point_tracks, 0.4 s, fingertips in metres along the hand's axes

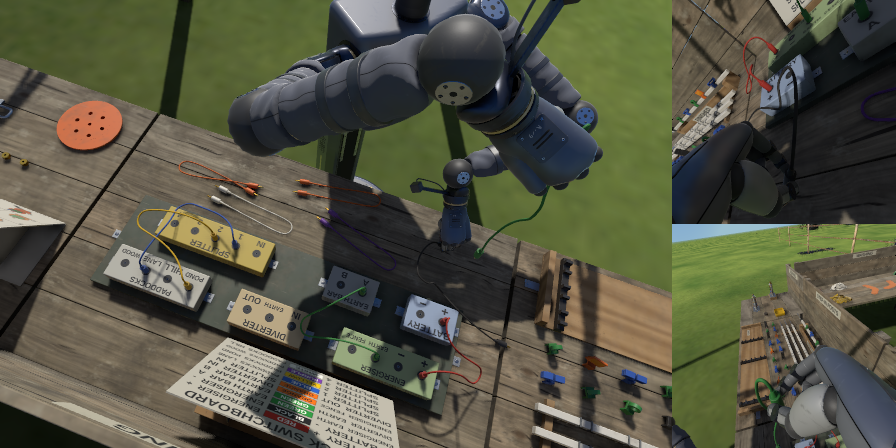R 271 -90 492, 44 -6 89, 65 71 -27, 2, tips 18 35 124, 19 59 126, 7 46 62, -10 43 56, -22 42 50. L 299 58 1127, 6 46 89, 0 -89 46, 2, tips 16 -34 124, 16 -57 125, 6 -45 63, -10 -43 55, -22 -42 51. Base. Camera 1081, 9 -43 -90
0: (563.7, 137.0, 0.385)
1: (550.5, 143.5, 0.495)
2: (564.8, 155.5, 0.489)
3 thumb: (0.018, 0.035, 0.124)
4 index: (0.019, 0.059, 0.126)
5 middle: (0.007, 0.046, 0.062)
6 ring: (-0.010, 0.043, 0.056)
7 little: (-0.022, 0.042, 0.050)
10: (450.3, 224.1, 1.021)
11: (441.5, 240.1, 1.132)
12: (442.5, 247.4, 1.122)
13 thumb: (0.016, -0.034, 0.124)
14 index: (0.016, -0.057, 0.125)
15 middle: (0.006, -0.045, 0.063)
16 ring: (-0.010, -0.043, 0.055)
17 little: (-0.022, -0.042, 0.051)
base: (0.000, 0.000, 0.000)

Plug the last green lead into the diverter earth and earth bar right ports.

0: (563.4, 136.9, 0.384)
1: (551.1, 143.8, 0.494)
2: (564.1, 154.8, 0.489)
3 thumb: (0.020, 0.059, 0.115)
4 index: (0.020, 0.035, 0.115)
6 ring: (-0.010, 0.042, 0.056)
7 little: (-0.021, 0.041, 0.051)
10: (439.8, 224.8, 1.043)
11: (445.0, 240.7, 1.147)
12: (445.4, 247.2, 1.138)
13 thumb: (0.018, -0.054, 0.116)
14 index: (0.020, -0.036, 0.115)
15 middle: (0.006, -0.045, 0.062)
16 ring: (-0.011, -0.044, 0.055)
